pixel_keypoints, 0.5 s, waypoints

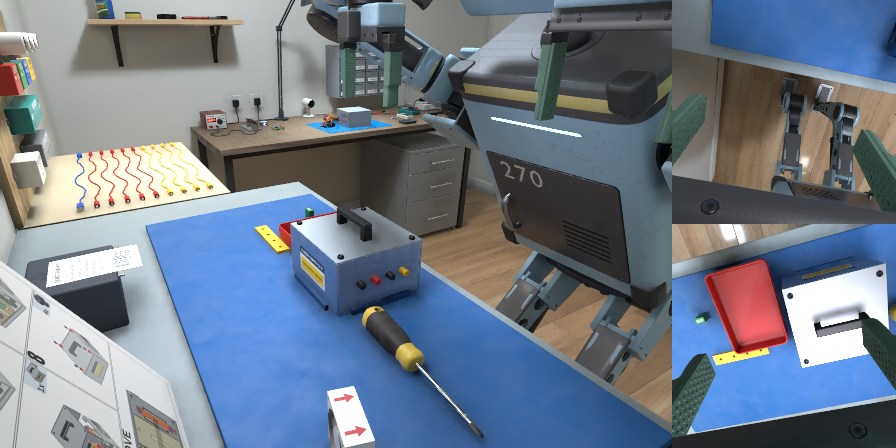R 49 -200 658, 1 92 40, 47 35 -81, 110. L 249 -101 403, 1 91 40, -47 -35 81, 110. Base. Camera 365, -1 -92 -40

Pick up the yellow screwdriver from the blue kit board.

R524169517507294489541303547 L773145520701348469796367563 B500500500
